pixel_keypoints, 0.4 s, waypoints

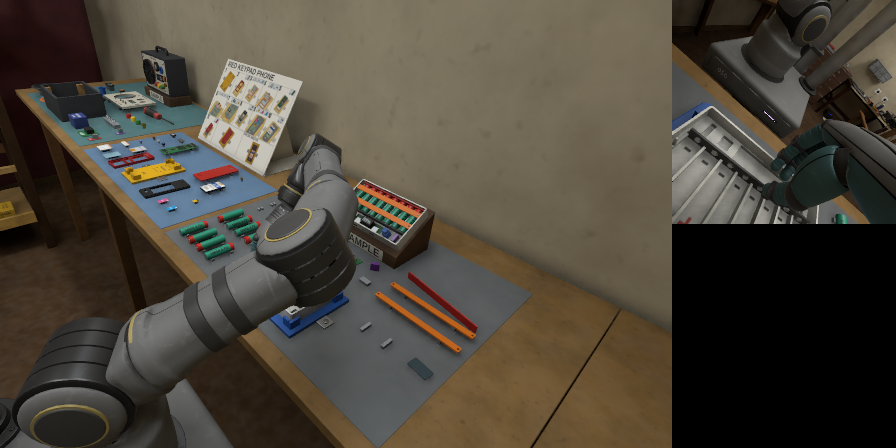R -114 76 727, -5 86 50, -79 27 -55, 13, tips 13 26 105, 18 52 105, 3 52 105. Base. Camera 508, 6 -85 -52

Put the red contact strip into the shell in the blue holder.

R432456468459540461440546486t500500500i500501500m500500500 B500500500
